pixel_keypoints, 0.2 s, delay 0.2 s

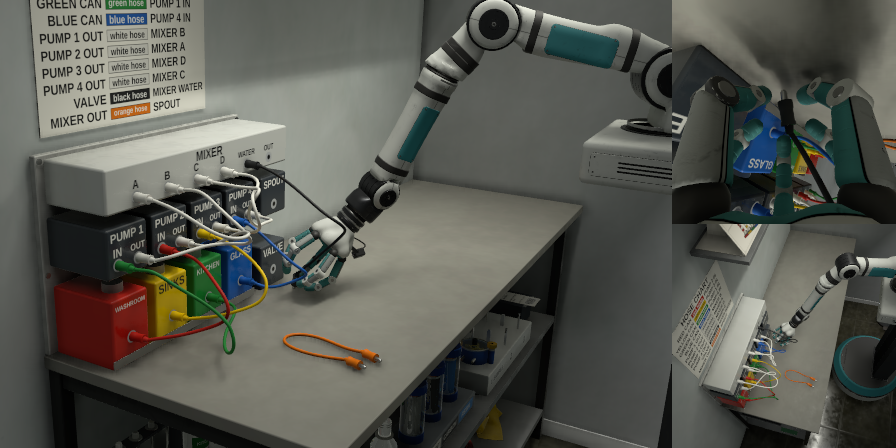R -81 108 1679, -69 72 7, -13 -3 -99, 51, tips 0 -34 146, 32 -10 146, 19 27 147, -20 27 146, -31 -10 147. Base. Camera 641, 3 -96 -29

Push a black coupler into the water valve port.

R499516499462575495457576503t500505499i493502498m496495498r503496499l507502498 B500500500
